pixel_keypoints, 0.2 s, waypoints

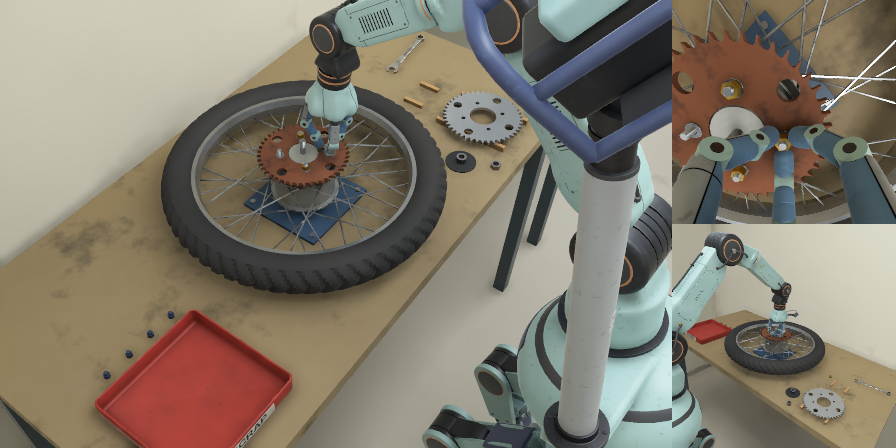R -17 -153 1382, -9 66 75, 94 29 -15, 11, tips 0 -14 147, 12 7 147, -12 7 147. Base. Camera 1083, -1 -66 -75

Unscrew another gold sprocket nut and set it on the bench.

R495306501485378500495383502t500506497i496498498m505497497 B500500500
